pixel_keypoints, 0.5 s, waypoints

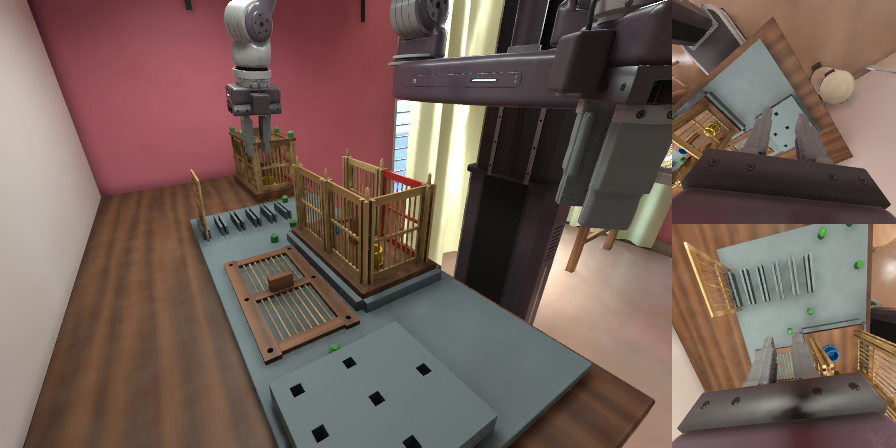R -168 -163 655, -7 84 54, 86 -22 45, 24. L 200 -18 240, 2 91 42, -25 42 -87, 34. Base. Camera 1137, -3 -90 -43

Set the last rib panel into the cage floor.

R348329568347414555368410554 L816191502 B500500500
